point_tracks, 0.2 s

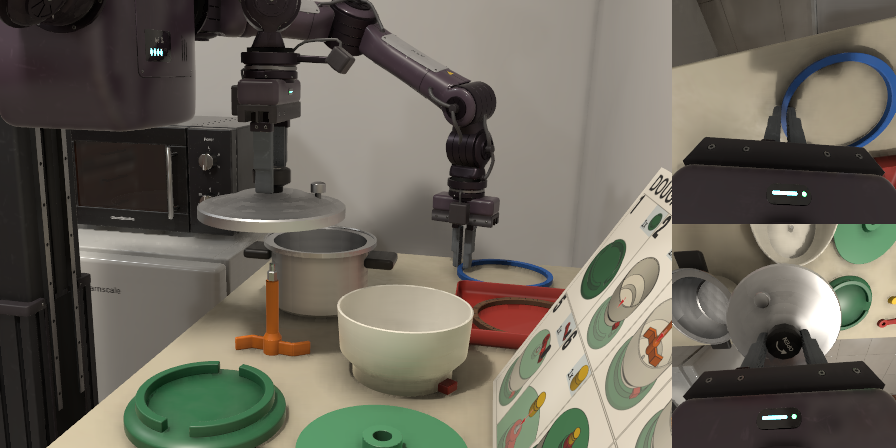R -80 -55 801, -2 97 23, -19 22 -96, 47. L 232 67 1193, -2 97 23, 87 13 -47, 8. Base. Camera 357, 2 -97 -23
0: (269.9, 78.8, 0.774)
1: (277.7, 174.4, 0.833)
2: (262.2, 182.8, 0.769)
10: (465.4, 195.2, 1.165)
11: (468.7, 260.6, 1.186)
12: (454.0, 258.3, 1.200)
base: (0.000, 0.000, 0.000)

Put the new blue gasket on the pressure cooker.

0: (269.8, 77.6, 0.774)
1: (276.7, 173.9, 0.829)
2: (263.4, 181.0, 0.774)
10: (467.5, 174.5, 1.156)
11: (468.8, 240.4, 1.179)
12: (458.2, 239.0, 1.189)
